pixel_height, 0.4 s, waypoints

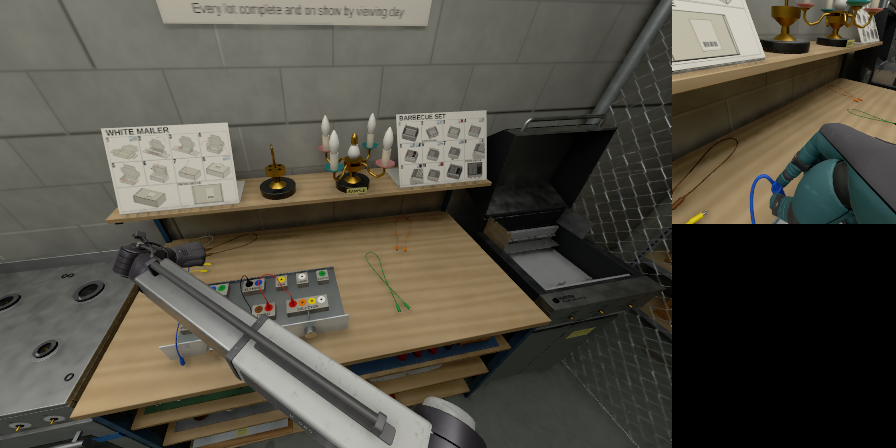R -488 602 591, -31 82 48, 83 -1 55, 0, tips 13 41 122, 16 63 122, 6 33 73, -8 29 67, -17 31 60. Base. Camera 825, 0 61 79, 100 0 0

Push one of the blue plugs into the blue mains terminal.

R204278132500505500500t501508497i501494499m501500501r500500498l501500500 B500500500
